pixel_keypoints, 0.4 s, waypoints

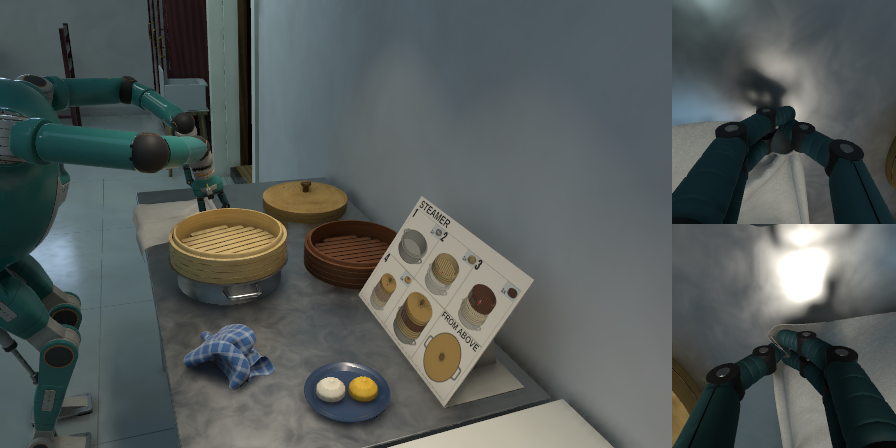R -360 -13 1684, 15 86 48, -92 30 -24, 0, tips 0 -5 146, 12 2 146, -12 5 148. L -466 -125 1921, 14 87 48, 97 -21 11, 0, tips 0 4 144, 12 2 145, -12 0 146. Base. Camera 764, 6 -91 -42

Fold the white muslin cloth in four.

R398441518416489519408494519t500529482i500481489m500475486 L381400518395443519390446520t500476485i500518489m500519489
